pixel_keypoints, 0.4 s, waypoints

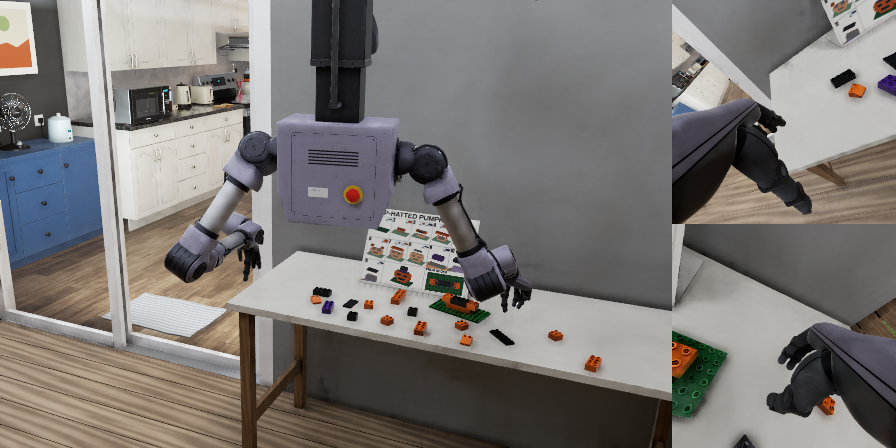R 582 273 2050, -3 95 31, 77 -17 61, 45, tips 15 17 124, 23 76 126, 5 76 125, -11 40 66, -27 38 59. L -287 160 2084, -2 95 30, -18 29 -94, 96, tips 15 12 123, 26 -105 124, 5 -106 125, -16 -106 122, -40 -102 103. Base. Camera 929, 2 -95 -30

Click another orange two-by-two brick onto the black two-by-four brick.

R724592461711646462727640460t500500500i500500500r500500500l500500500 L414519500409579500420560500
